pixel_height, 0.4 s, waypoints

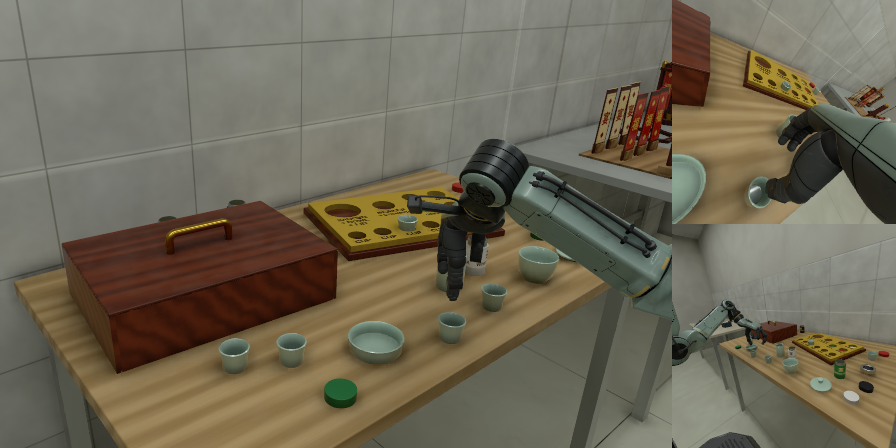R 206 458 855, 0 100 4, 11 -4 99, 60, tips 20 17 149, 31 96 150, 8 96 150, -13 48 80. Base. Camera 555, 1 40 92, 100 -3 0

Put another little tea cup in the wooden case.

R455304063499503499501t500499500i500500500m500500500r499500500
